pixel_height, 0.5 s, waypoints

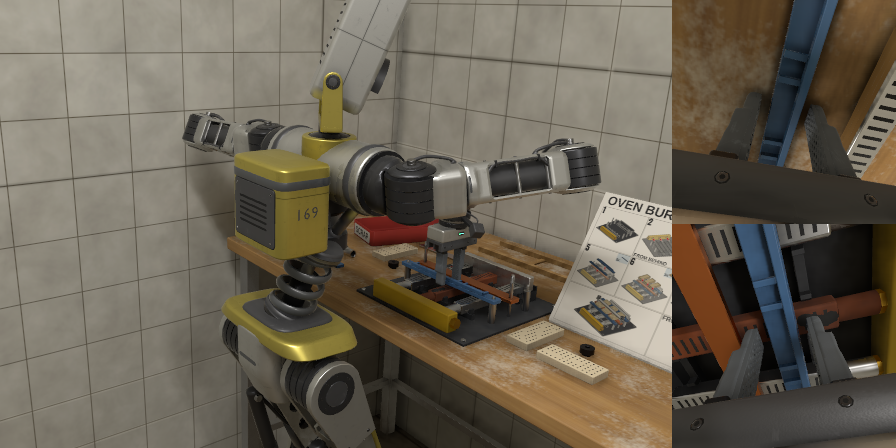R 267 542 1394, 0 100 0, -79 0 -61, 39. L -51 595 1712, 0 100 0, 80 0 61, 39. Base. Camera 602, 1 29 96, 100 -3 0

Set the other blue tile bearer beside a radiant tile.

R448276059500501500461 L308246007 B500500500
